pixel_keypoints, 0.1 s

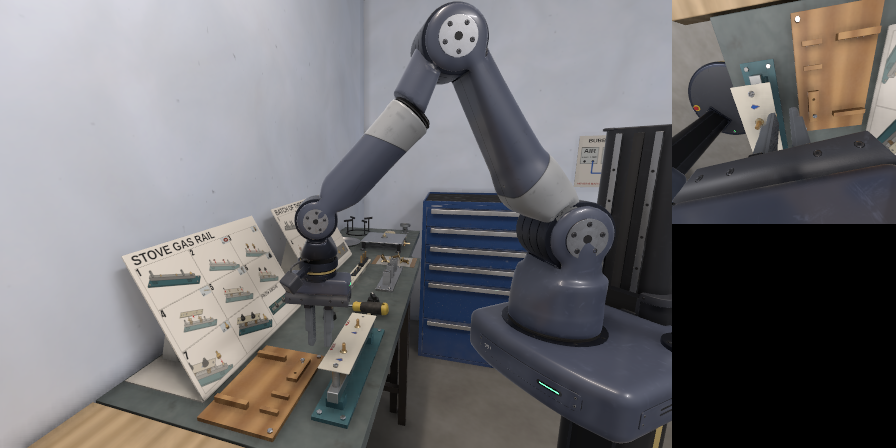R -29 208 620, 1 98 20, -98 -2 17, 18. Base. Camera 438, -2 -98 -20

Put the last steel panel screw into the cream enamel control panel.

R476570529487659541468663515 B500500500
